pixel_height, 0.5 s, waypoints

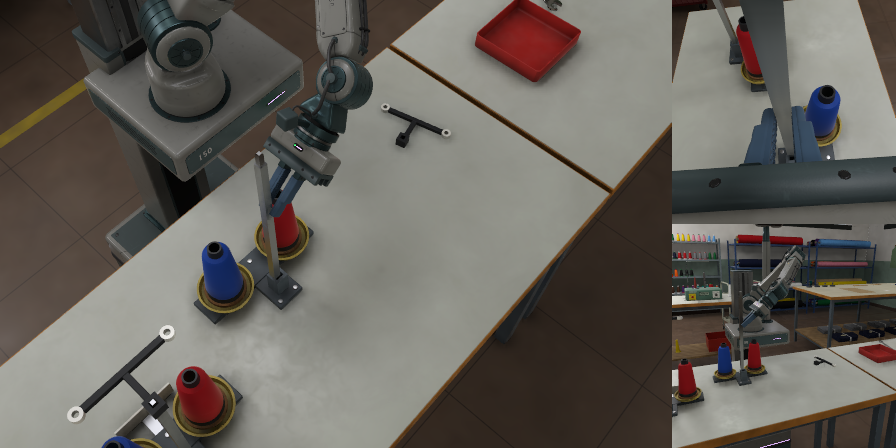R -97 973 617, -51 64 -57, -74 1 67, 13. Base. Camera 1264, 0 86 51, 100 0 0

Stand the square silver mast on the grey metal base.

R272209276501500500487 B500500500
